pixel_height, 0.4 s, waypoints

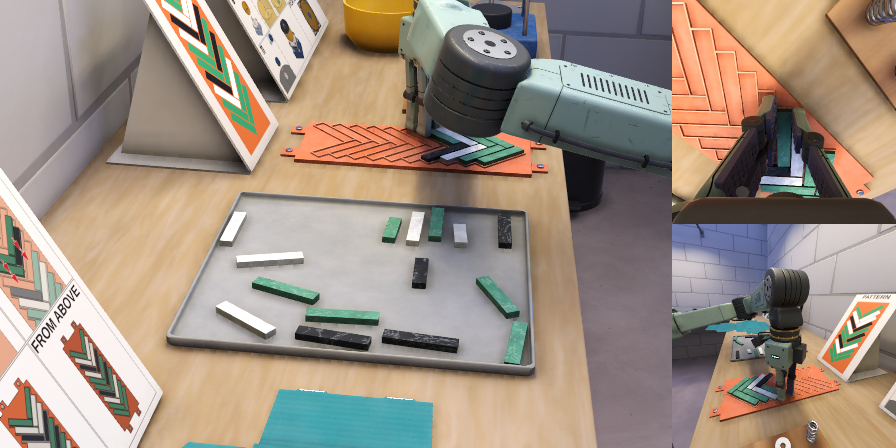R 133 558 1402, -5 100 -4, 80 6 60, 14. Base. Camera 586, 0 46 89, 100 -1 0

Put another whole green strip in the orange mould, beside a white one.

R423119026504500494486 B500500500
